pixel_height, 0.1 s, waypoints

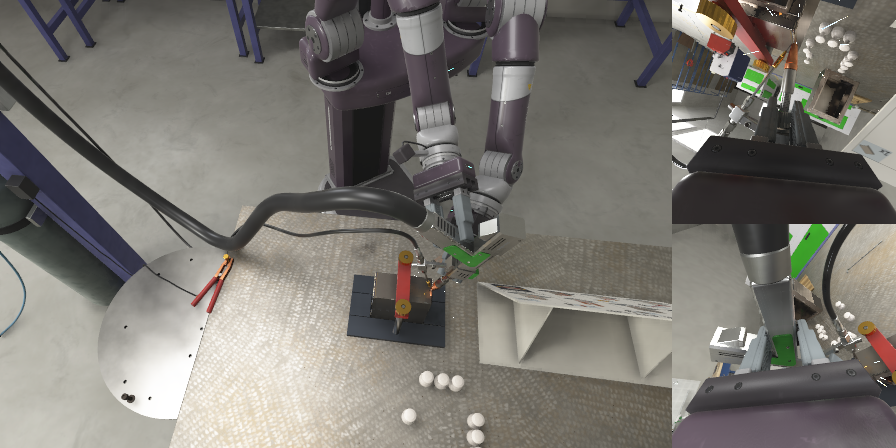R 170 599 334, 6 25 -97, -72 69 13, 38. L 193 730 331, -45 42 -79, 89 24 -38, 21. Base. Camera 953, -3 85 52, 100 3 0

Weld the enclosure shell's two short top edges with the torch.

R452239356499499502490 L450275222500500500479 B500500499
